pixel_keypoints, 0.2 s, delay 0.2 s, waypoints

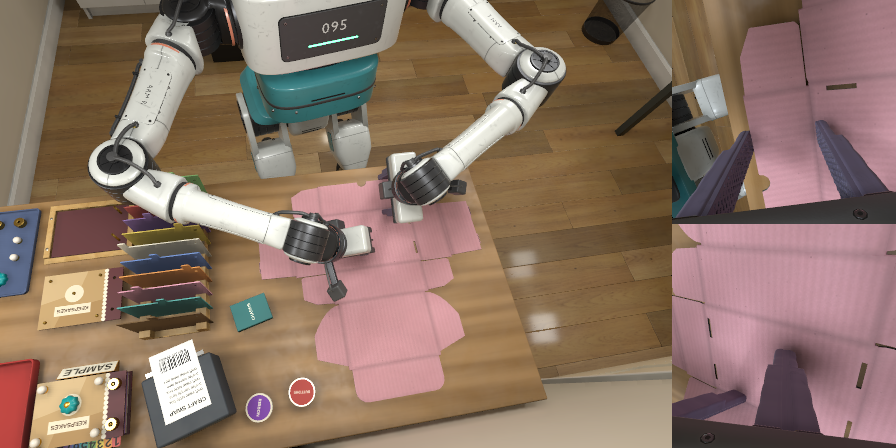R 56 55 826, 40 12 91, -91 20 37, 0. L 114 -68 870, -11 0 99, 12 99 2, 68. Base. Camera 791, 6 -40 -91

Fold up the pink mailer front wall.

R505535516528539515520541515 L563441502551475502546422502 B500500500
